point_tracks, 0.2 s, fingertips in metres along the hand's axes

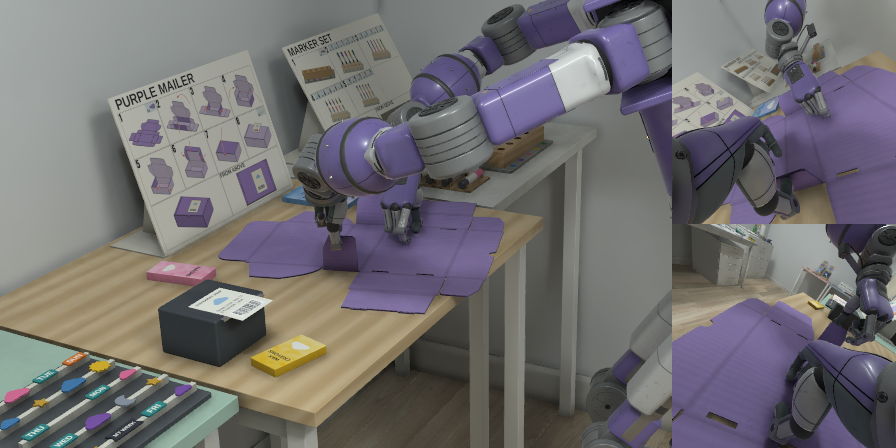R 139 30 2063, 14 94 32, -37 35 -86, 21, tips 17 22 106, 17 72 107, 6 43 74, -10 40 66. L 3 29 1928, 5 89 46, -2 46 -89, 21, tips 17 -22 106, 17 -72 107, 6 -44 74, -10 -40 66. Base. Camera 1548, -5 -93 -36
0: (402.6, 177.4, 2.024)
1: (413.9, 235.2, 2.080)
2: (407.1, 243.3, 2.045)
3 thumb: (0.017, 0.022, 0.106)
4 index: (0.017, 0.072, 0.107)
5 middle: (0.006, 0.043, 0.074)
6 ring: (-0.010, 0.040, 0.066)
10: (332.7, 176.7, 1.873)
11: (336.2, 245.5, 1.910)
12: (336.7, 234.2, 1.946)
13 thumb: (0.017, -0.022, 0.106)
14 index: (0.017, -0.072, 0.107)
15 middle: (0.006, -0.044, 0.074)
16 ring: (-0.010, -0.040, 0.066)
base: (0.000, 0.000, 0.000)

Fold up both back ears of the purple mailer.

0: (403.3, 178.7, 2.024)
1: (414.7, 236.5, 2.081)
2: (407.9, 244.6, 2.046)
3 thumb: (0.017, 0.022, 0.107)
4 index: (0.017, 0.071, 0.108)
10: (336.3, 175.4, 1.890)
11: (339.6, 243.2, 1.929)
12: (340.6, 231.6, 1.965)
15 middle: (0.006, -0.043, 0.074)
